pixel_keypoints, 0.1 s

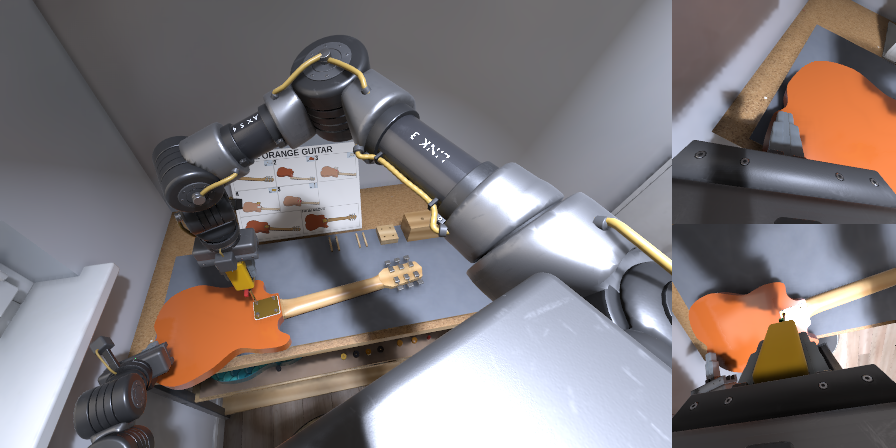R -212 108 602, 0 65 76, 98 -14 12, 42. L -431 293 639, -32 -1 95, 89 -34 30, 0. Base. Camera 747, 0 -66 -75

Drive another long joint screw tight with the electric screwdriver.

R389524508393575507417570505 L299724504323681503314687503 B500500500
